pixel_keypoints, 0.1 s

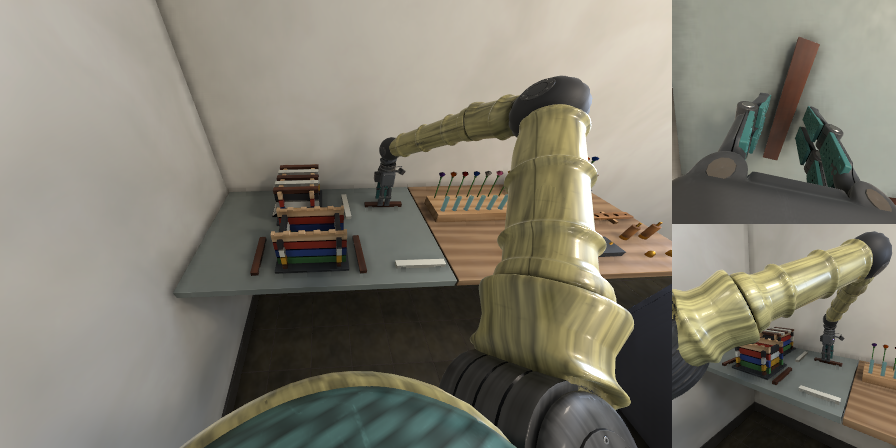R 211 -115 1017, 0 75 66, 3 66 -75, 46. Base. Head -26 41. Camera 622, 0 -75 -66

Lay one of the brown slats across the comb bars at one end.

R548430510543459509545471509 B500500500
